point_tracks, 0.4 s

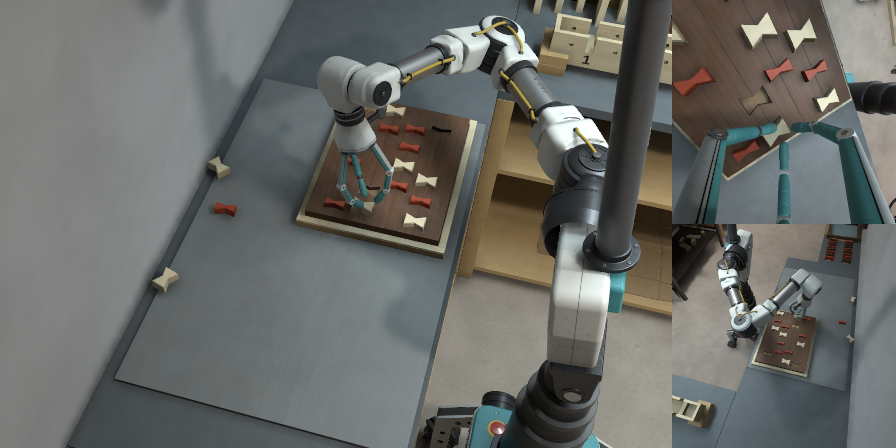R 65 -54 1810, 18 75 64, 26 59 -76, 26, tips 0 -19 199, 17 9 199, -17 10 199. Base. Camera 2259, 2 -63 -78
0: (356.7, 151.3, 1.733)
1: (362.9, 190.9, 1.827)
2: (369.1, 203.5, 1.792)
3: (0.000, -0.019, 0.199)
4: (0.017, 0.009, 0.199)
5: (-0.017, 0.010, 0.199)
base: (0.000, 0.000, 0.000)

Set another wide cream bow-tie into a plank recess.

0: (359.3, 149.7, 1.726)
1: (362.5, 187.6, 1.826)
2: (370.2, 203.4, 1.784)
3: (0.000, -0.024, 0.199)
4: (0.021, 0.012, 0.199)
5: (-0.021, 0.012, 0.199)
